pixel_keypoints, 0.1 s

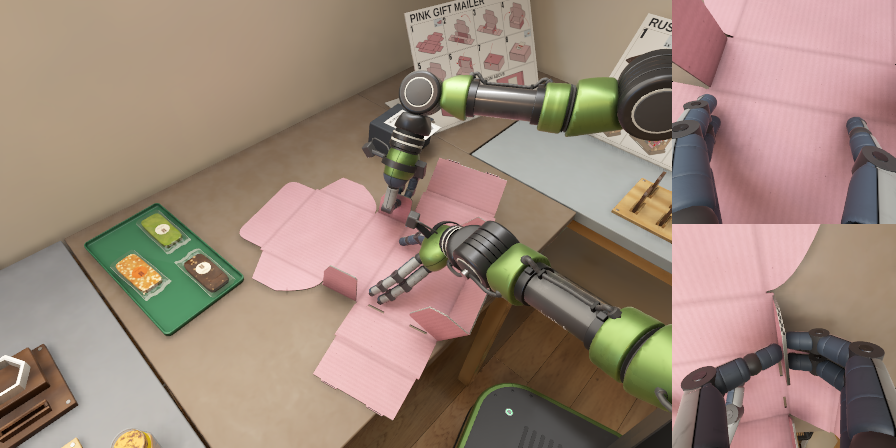R 129 -43 937, 6 60 80, 51 -71 49, 0, tips 0 -9 129, 12 8 131, -12 8 131. L 109 80 860, -62 36 70, 40 -62 67, 126, tips 0 75 145, 12 -74 147, -12 -74 147. Base. Camera 692, 1 -70 -72

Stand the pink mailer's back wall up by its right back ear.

R574408488567472492570465488t500506496i500497497m500495496 L605538508567534504544608511t500498502i500500500m500505501 B500500500
